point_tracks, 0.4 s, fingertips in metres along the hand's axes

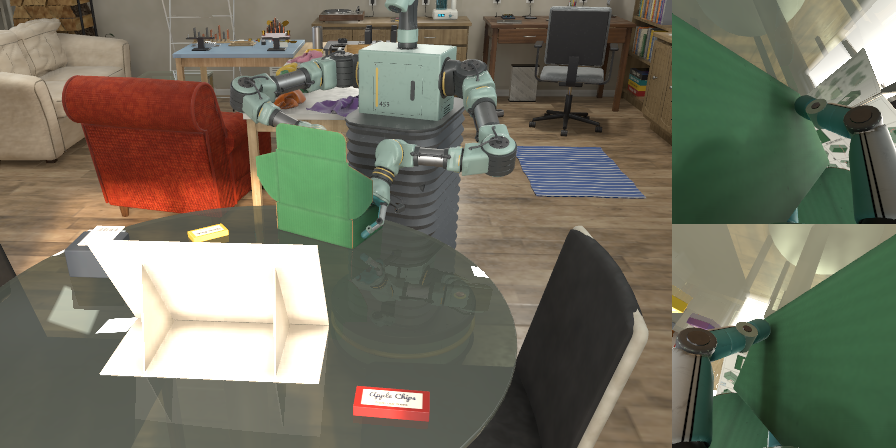R -125 -29 1835, -29 93 -23, 89 17 -42, 10, tips 0 -22 145, 1 3 146, -13 2 143. L 60 19 1718, -41 89 -20, 80 24 -56, 9, tips 0 19 147, 7 -5 147, -7 -4 146. Base. Camera 762, -2 -91 -41
0: (303.7, 174.3, 1.863)
1: (286.7, 211.9, 1.841)
2: (295.7, 213.6, 1.829)
3 thumb: (0.000, -0.022, 0.145)
4 index: (0.001, 0.003, 0.146)
5 middle: (-0.013, 0.002, 0.143)
10: (375.2, 190.5, 1.742)
11: (362.0, 231.5, 1.710)
12: (353.2, 228.8, 1.725)
13 thumb: (0.000, 0.019, 0.147)
14 index: (0.007, -0.005, 0.147)
15 middle: (-0.007, -0.004, 0.146)
base: (0.000, 0.000, 0.000)

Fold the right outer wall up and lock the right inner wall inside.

0: (302.9, 150.8, 1.842)
1: (280.8, 187.5, 1.825)
2: (299.0, 190.6, 1.799)
3 thumb: (0.000, -0.029, 0.146)
4 index: (0.029, 0.016, 0.145)
5 middle: (-0.022, 0.011, 0.146)
10: (376.9, 173.3, 1.724)
11: (369.0, 215.8, 1.681)
12: (348.9, 210.2, 1.717)
13 thumb: (0.000, 0.029, 0.147)
14 index: (0.028, -0.016, 0.145)
15 middle: (-0.027, -0.015, 0.146)
